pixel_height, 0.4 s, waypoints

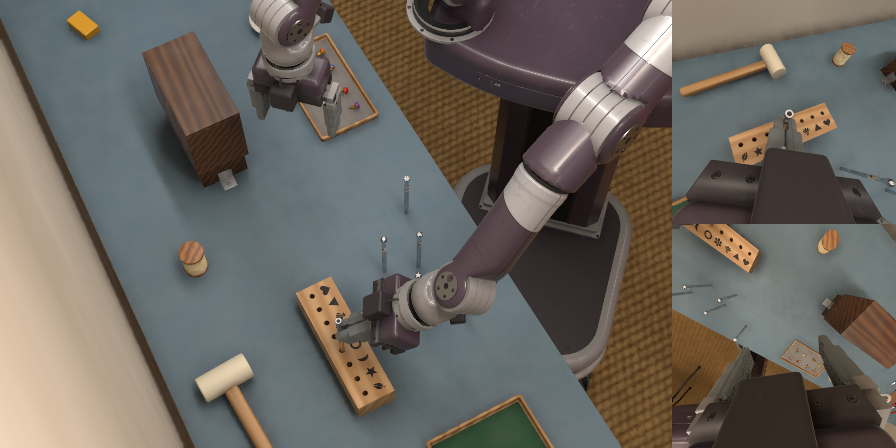R -120 1272 860, 0 100 0, -95 0 31, 94. L -57 1433 597, -70 71 5, 6 -1 100, 6. Camera 1546, -5 88 47, 100 5 0

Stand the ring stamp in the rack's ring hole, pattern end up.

R297115274500500500500 L348333101500500500495
